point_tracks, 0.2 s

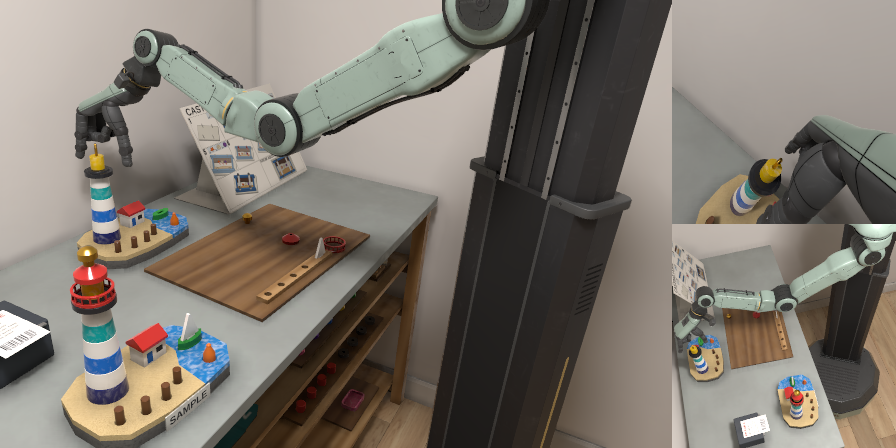R -503 -150 1192, -10 94 33, -95 -18 24, 69, tips 20 -5 149, 19 114 152, 8 52 90, -13 49 80. Base. Camera 634, 6 -90 -43
0: (98.8, 97.0, 1.152)
1: (119.0, 156.7, 1.181)
2: (83.8, 150.3, 1.202)
3: (0.020, -0.005, 0.149)
4: (0.019, 0.114, 0.152)
5: (0.008, 0.052, 0.090)
6: (-0.013, 0.049, 0.080)
base: (0.000, 0.000, 0.000)

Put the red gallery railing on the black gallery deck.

0: (111.9, 91.3, 1.170)
1: (129.3, 149.9, 1.200)
2: (98.6, 144.3, 1.220)
3: (0.020, 0.002, 0.149)
4: (0.019, 0.110, 0.150)
6: (-0.013, 0.048, 0.080)
